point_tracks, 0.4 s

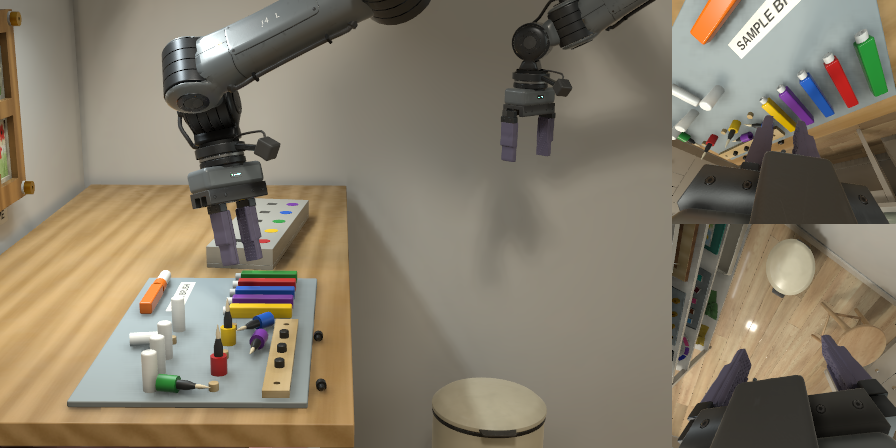R 366 -138 1753, -1 97 25, 77 -15 62, 94. L -130 41 1255, 20 98 2, 75 -16 64, 29. Base. Camera 437, 0 -97 -25
0: (529.3, 88.1, 1.723)
1: (506.2, 154.1, 1.717)
2: (544.1, 148.0, 1.788)
10: (223.1, 167.5, 1.253)
11: (254.7, 250.0, 1.270)
12: (225.9, 256.4, 1.239)
base: (0.000, 0.000, 0.000)

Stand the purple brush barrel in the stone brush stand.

0: (529.3, 88.2, 1.723)
1: (506.2, 154.2, 1.717)
2: (544.1, 148.1, 1.788)
10: (213.4, 175.5, 1.252)
11: (251.9, 254.1, 1.277)
12: (230.5, 262.7, 1.237)
